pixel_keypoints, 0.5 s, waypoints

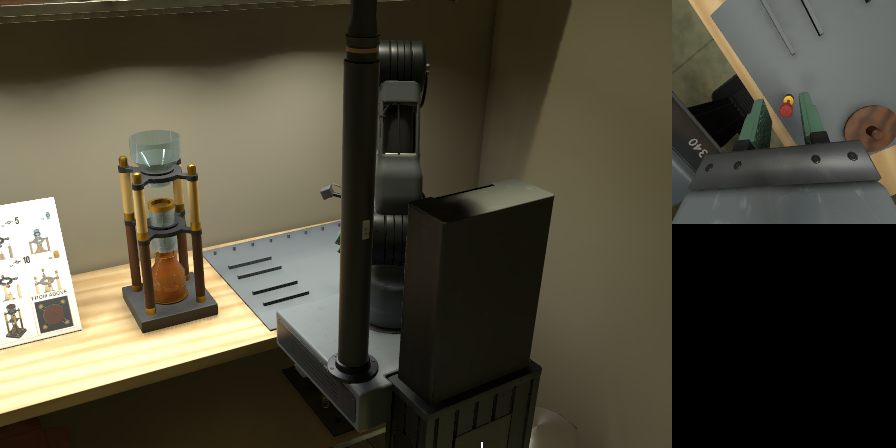R 21 51 1680, -49 82 31, -12 -42 90, 36. Base. Camera 880, 2 -91 -41

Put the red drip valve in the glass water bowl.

R532484507509555507505538506 B500500500
